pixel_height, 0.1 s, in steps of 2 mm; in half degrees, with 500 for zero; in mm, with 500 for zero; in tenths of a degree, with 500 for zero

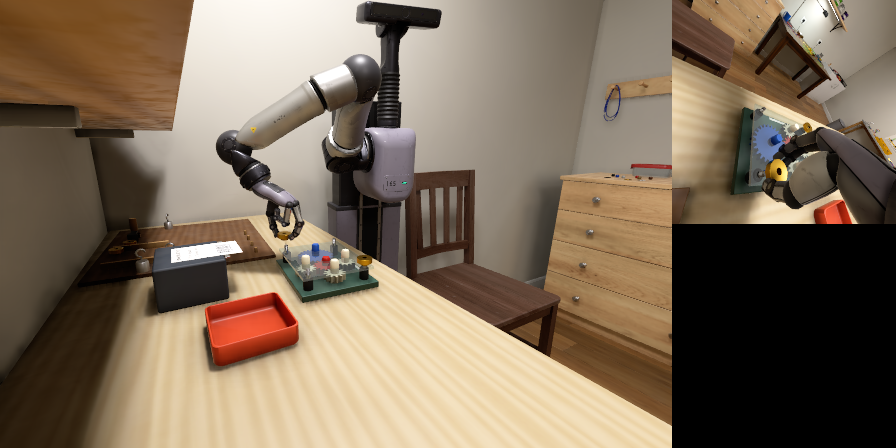R -109 183 634, 0 100 1, 96 0 -27, 22, tips 13 21 104, 20 55 105, 5 57 105, -8 36 47. Base. Camera 1043, 0 25 97, 100 0 0

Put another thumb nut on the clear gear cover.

R284235427500500500485t500515496i499492498m500491497r500499501
